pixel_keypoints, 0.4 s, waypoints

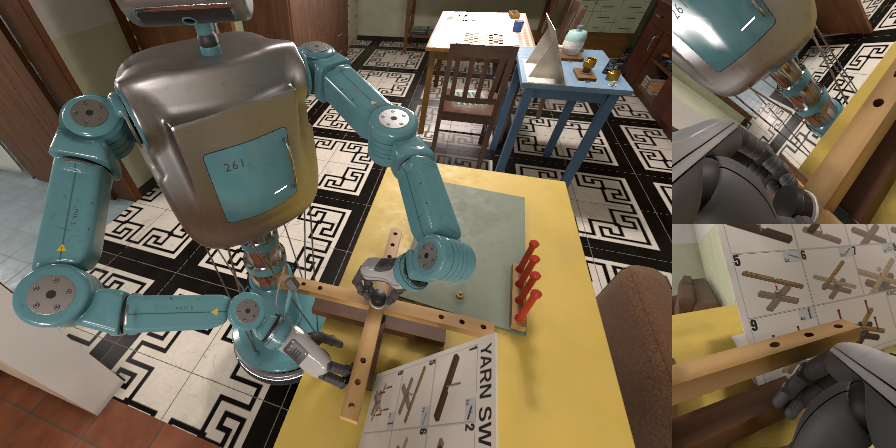R 16 268 657, 65 29 70, 45 60 -67, 39, tips 15 20 124, 21 74 125, 4 74 125. L 89 148 669, 4 72 69, 84 35 -41, 27, tips 16 -25 124, 21 -67 125, 5 -67 125. Base. Camera 678, -4 -72 -69

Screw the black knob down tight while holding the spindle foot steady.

R464694504501679501513712508t500500500i499500500m500500500 L545550501556607510527603491t499506500i500493500m500494500 B500500500
